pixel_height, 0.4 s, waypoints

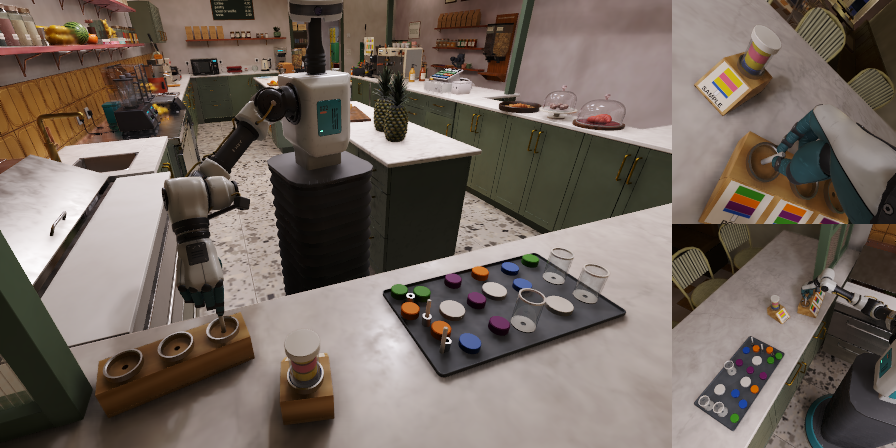R -239 452 496, 0 100 0, 39 0 -92, 0, tips 15 38 124, 16 57 125, 6 45 63, -10 43 56, -22 42 51. Base. Camera 580, -1 48 88, 100 2 0

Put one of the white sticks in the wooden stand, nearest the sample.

R222321087500499500500t501508497i502491497m500500500r500500500l501500501 B500500500
